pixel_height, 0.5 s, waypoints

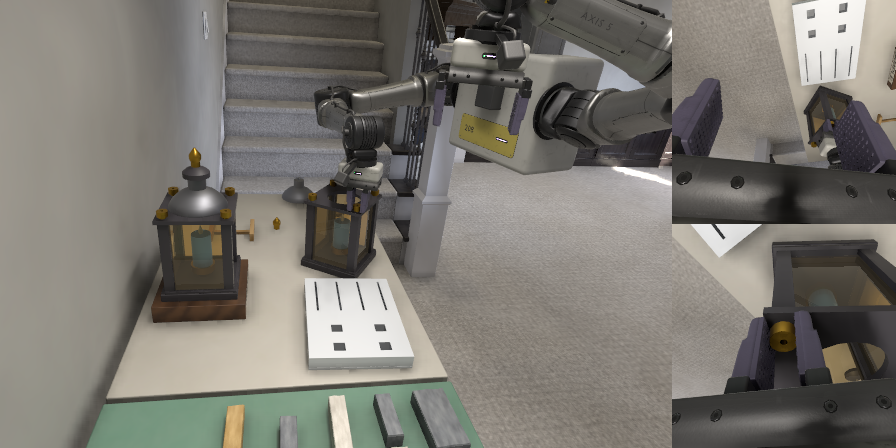R 78 401 954, 0 100 0, -96 0 28, 20. L 207 121 625, 0 100 0, -97 0 26, 94. Base. Camera 603, 3 43 90, 100 -7 0

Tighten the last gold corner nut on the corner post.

R356204202500626500490 L474119482 B500501500
